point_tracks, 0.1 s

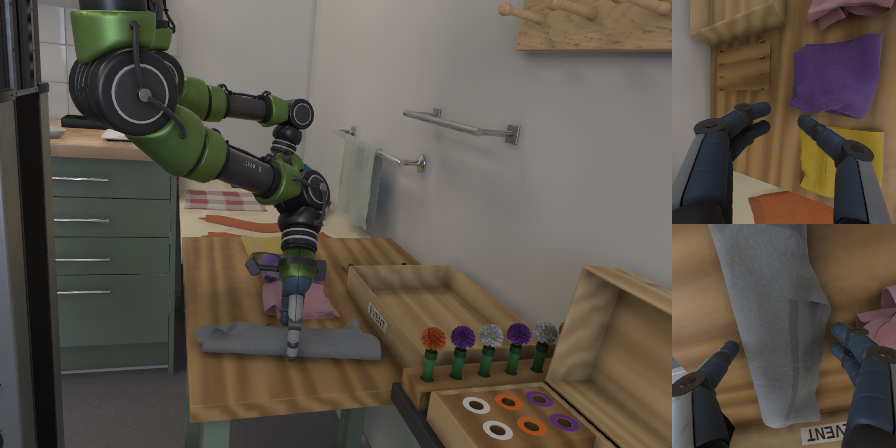R -75 185 900, -10 96 28, -9 -29 95, 101, tips 0 -60 146, 12 59 147, -12 59 147. L -77 -29 1263, 40 92 -1, -91 39 -10, 29, tips 0 24 145, 12 -23 147, -12 -22 147. Camera 455, 10 -95 -28
0: (296.7, 265.9, 0.867)
1: (291.3, 350.6, 0.842)
2: (290.4, 315.9, 0.958)
3: (0.000, -0.060, 0.146)
4: (0.012, 0.059, 0.147)
5: (-0.012, 0.059, 0.147)
10: (282.8, 164.6, 1.265)
11: (293.1, 215.0, 1.261)
12: (312.3, 206.8, 1.266)
13: (0.000, 0.024, 0.145)
14: (0.012, -0.023, 0.147)
15: (-0.012, -0.022, 0.147)

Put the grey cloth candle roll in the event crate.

0: (296.5, 266.7, 0.865)
1: (291.1, 351.2, 0.841)
2: (290.3, 316.9, 0.955)
3: (0.000, -0.058, 0.146)
4: (0.012, 0.058, 0.147)
5: (-0.012, 0.058, 0.147)
14: (0.012, -0.022, 0.147)
15: (-0.012, -0.022, 0.146)
